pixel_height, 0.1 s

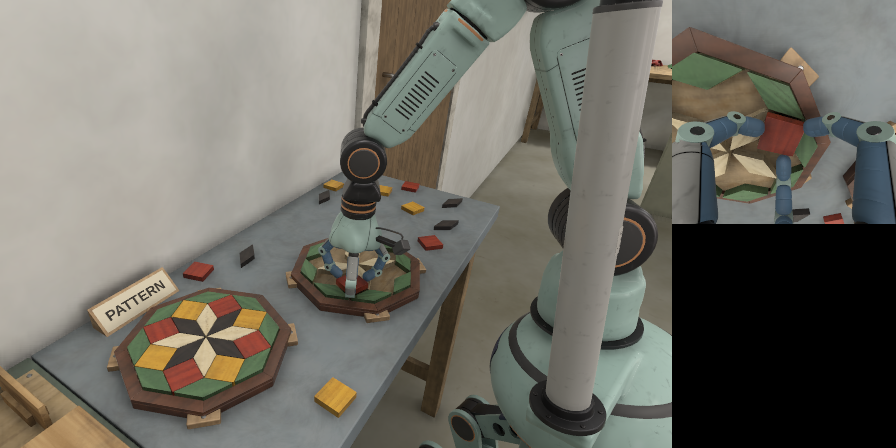R 45 488 643, -2 100 -1, -91 -3 -41, 47, tips 0 -32 134, 28 15 133, -27 15 133. Base. Camera 525, 2 49 87, 100 -3 0

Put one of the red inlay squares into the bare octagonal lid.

R351284033500500500485t500503499i497497498m503498499 B500500500
